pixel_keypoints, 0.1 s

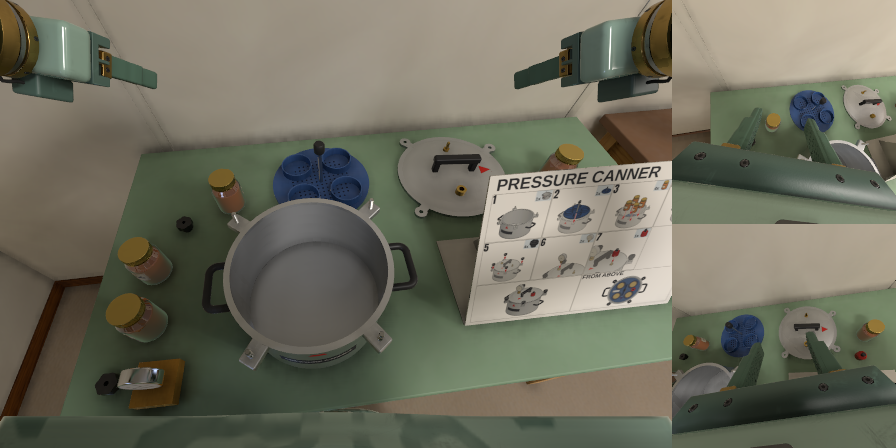R 272 -191 401, -18 -20 96, 97 -20 14, 60. L -272 -191 400, 18 -20 96, 97 20 -14, 60. Base. Head 0 56. Camera 618, 0 -56 -83

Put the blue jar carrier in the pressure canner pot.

R819227495682283497737270497 L175227496314283497260270497 B509499473 E500500
